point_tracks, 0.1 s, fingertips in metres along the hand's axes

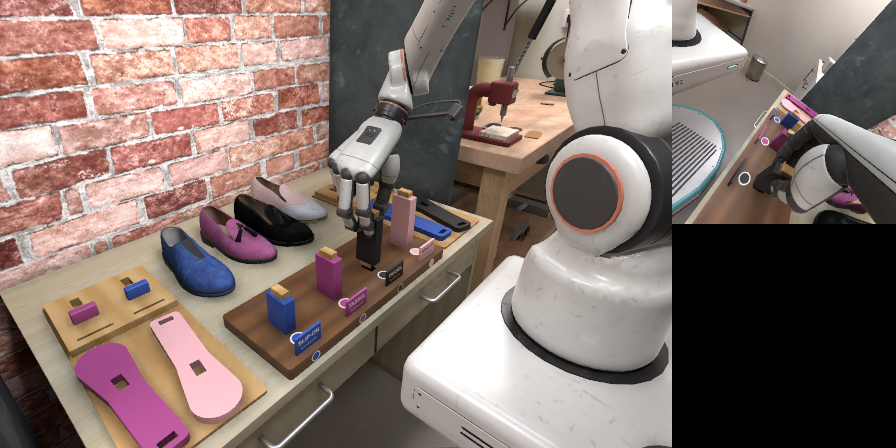R 64 -3 770, 1 88 48, -69 36 -63, 16, tips 21 45 177, 34 82 179, 9 83 178, -14 61 80, -31 59 72. Base. Camera 495, 0 -88 -48
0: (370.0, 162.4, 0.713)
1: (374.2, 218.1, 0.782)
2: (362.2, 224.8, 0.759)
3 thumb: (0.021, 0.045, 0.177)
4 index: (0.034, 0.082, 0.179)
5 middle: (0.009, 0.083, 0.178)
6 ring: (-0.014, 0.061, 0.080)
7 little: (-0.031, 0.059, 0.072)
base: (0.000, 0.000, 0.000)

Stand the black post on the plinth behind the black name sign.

0: (369.2, 165.3, 0.713)
1: (371.9, 221.6, 0.778)
2: (364.6, 225.7, 0.765)
3 thumb: (0.025, 0.074, 0.167)
4 index: (0.031, 0.064, 0.172)
5 middle: (0.008, 0.071, 0.172)
6 ring: (-0.014, 0.060, 0.079)
